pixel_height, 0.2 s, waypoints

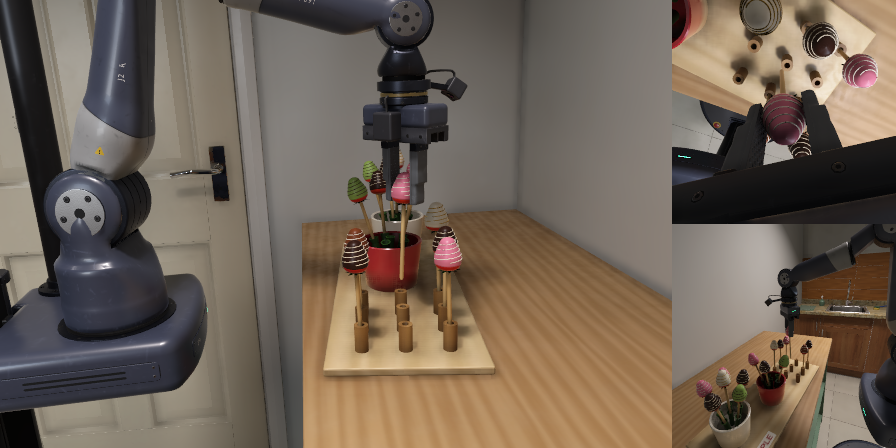R 87 155 724, -1 100 1, 68 1 -73, 32. Base. Camera 371, -1 26 97, 100 5 0

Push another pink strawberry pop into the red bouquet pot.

R409171240505500505498 B500500500
